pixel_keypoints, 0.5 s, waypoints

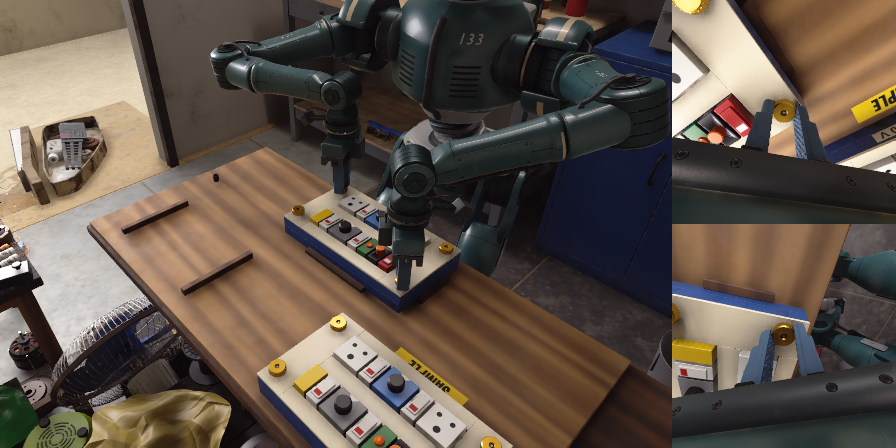R 13 -84 1091, 1 80 61, 36 -57 74, 24. L 113 89 867, 1 79 61, -8 61 -79, 24. Base. Camera 672, 0 -79 -61

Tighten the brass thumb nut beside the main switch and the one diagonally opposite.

R505362500496439514514438487 L571492500557581514575573486 B500500500
